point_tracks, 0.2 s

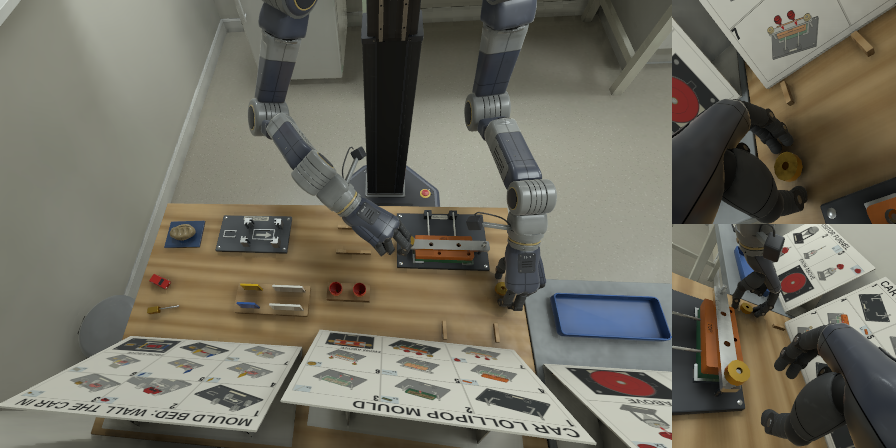R 121 42 778, 34 57 75, 76 30 -58, 42, tips 15 18 124, 24 75 125, 6 75 125, -10 40 66, -21 39 60. L 378 146 802, 10 46 88, -2 -89 46, 44, tips 15 -17 124, 24 -76 125, 6 -76 125, -10 -40 66, -21 -39 60. Base. Camera 1647, -10 -46 -88
0: (376.4, 209.5, 0.688)
1: (378.4, 237.5, 0.795)
2: (402.1, 246.9, 0.760)
3: (0.015, 0.018, 0.124)
4: (0.024, 0.075, 0.125)
5: (0.006, 0.075, 0.125)
6: (-0.010, 0.040, 0.066)
7: (-0.021, 0.039, 0.060)
10: (520.6, 268.7, 0.696)
11: (497.9, 273.6, 0.816)
12: (504.7, 300.8, 0.787)
13: (0.015, -0.017, 0.124)
14: (0.024, -0.076, 0.125)
15: (0.006, -0.076, 0.125)
16: (-0.010, -0.040, 0.066)
17: (-0.021, -0.039, 0.060)
base: (0.000, 0.000, 0.000)

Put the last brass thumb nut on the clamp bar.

0: (376.4, 209.5, 0.688)
1: (378.4, 237.5, 0.796)
2: (402.2, 246.9, 0.760)
3: (0.015, 0.017, 0.125)
10: (520.9, 268.7, 0.696)
11: (498.2, 274.0, 0.816)
12: (504.8, 300.4, 0.787)
13: (0.015, -0.020, 0.124)
14: (0.024, -0.074, 0.125)
15: (0.006, -0.074, 0.125)
